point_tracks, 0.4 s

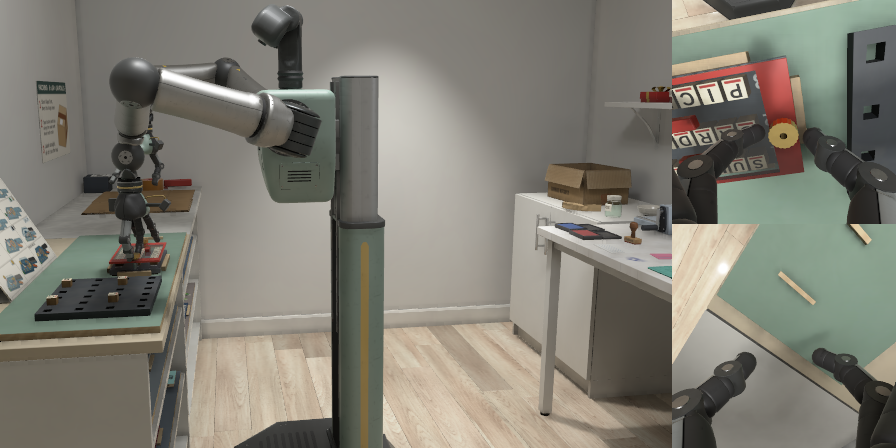R -583 -130 2114, 1 98 19, -61 16 -78, 48, tips 0 -33 145, 23 103 129, 0 32 146, -23 103 129. L -494 68 1685, 1 98 18, -9 18 -98, 32, tips 0 26 145, 23 -103 129, 0 -24 147, -23 -102 129. Base. Camera 454, 0 -98 -19
0: (142.4, 141.3, 2.091)
1: (153.8, 179.4, 2.140)
2: (135.6, 181.8, 2.087)
3: (0.000, -0.033, 0.145)
4: (0.023, 0.103, 0.129)
5: (0.000, 0.032, 0.146)
6: (-0.023, 0.103, 0.129)
10: (129.9, 202.2, 1.664)
11: (128.9, 253.1, 1.660)
12: (136.9, 248.4, 1.711)
13: (0.000, 0.026, 0.145)
14: (0.023, -0.103, 0.129)
15: (0.000, -0.024, 0.147)
16: (-0.023, -0.102, 0.129)
base: (0.000, 0.000, 0.000)

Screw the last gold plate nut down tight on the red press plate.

0: (142.2, 141.3, 2.091)
1: (153.7, 179.4, 2.140)
2: (135.3, 181.8, 2.087)
3: (0.000, -0.034, 0.144)
5: (0.000, 0.033, 0.146)
6: (-0.023, 0.103, 0.128)
10: (130.0, 202.2, 1.665)
11: (138.1, 252.4, 1.667)
12: (127.6, 249.2, 1.704)
13: (0.000, 0.026, 0.144)
